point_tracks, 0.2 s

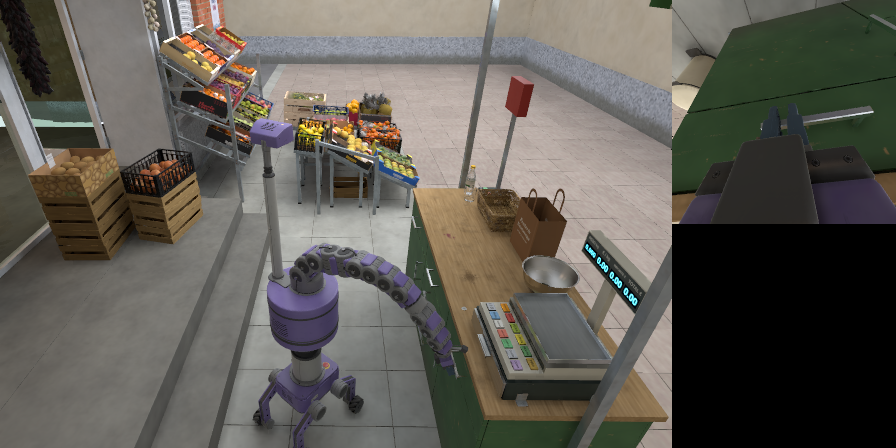R 501 640 1820, 36 79 49, 1 -53 85, 14. Base. Camera 1589, 0 -85 -53
0: (443.1, 351.7, 1.762)
1: (450.5, 372.6, 1.806)
2: (448.8, 366.2, 1.835)
base: (0.000, 0.000, 0.000)

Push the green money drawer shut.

0: (443.8, 351.6, 1.762)
1: (451.6, 372.5, 1.805)
2: (449.9, 366.1, 1.834)
